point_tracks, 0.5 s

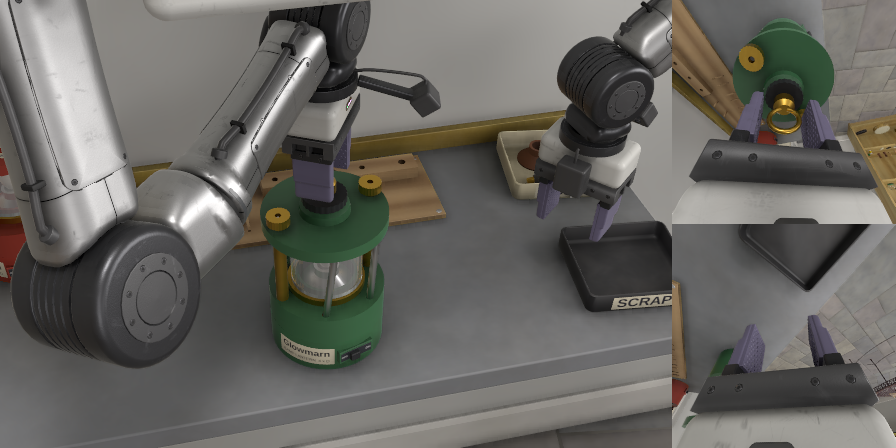R 274 -12 1020, 0 76 65, 80 39 -46, 55. L -13 -54 918, 1 77 64, -29 62 -73, 48. Base. Camera 786, 0 -76 -65
0: (593.8, 124.8, 0.942)
1: (544.3, 199.7, 1.037)
2: (604.7, 225.0, 1.002)
10: (320.2, 68.0, 0.840)
11: (312.0, 189.7, 0.893)
12: (331.6, 151.8, 0.943)
base: (0.000, 0.000, 0.000)

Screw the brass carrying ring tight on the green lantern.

0: (593.6, 124.6, 0.942)
1: (544.2, 199.4, 1.037)
2: (604.5, 224.8, 1.002)
10: (320.4, 72.0, 0.842)
11: (317.7, 188.7, 0.900)
12: (326.1, 158.1, 0.940)
